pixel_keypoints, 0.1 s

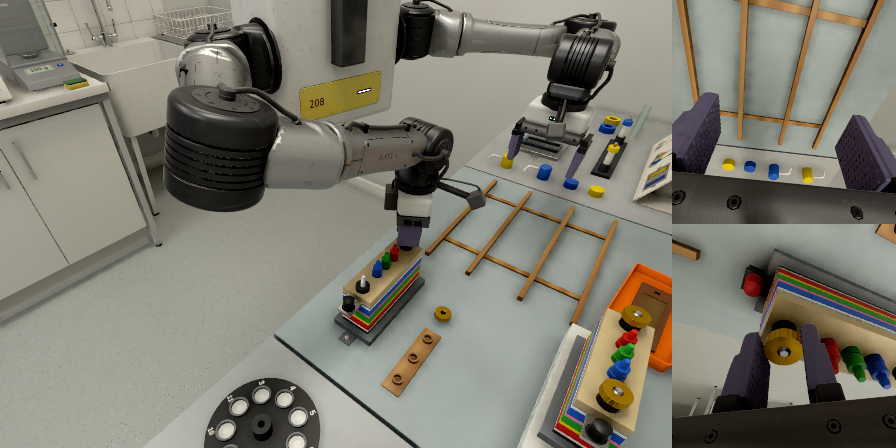R 131 16 692, 0 79 61, -12 61 -79, 28. L 383 -120 706, 0 79 62, -77 -40 50, 94. Base. Camera 1418, 0 -79 -62

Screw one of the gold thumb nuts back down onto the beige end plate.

R579426500573508482568516519 L728306500 B500500500
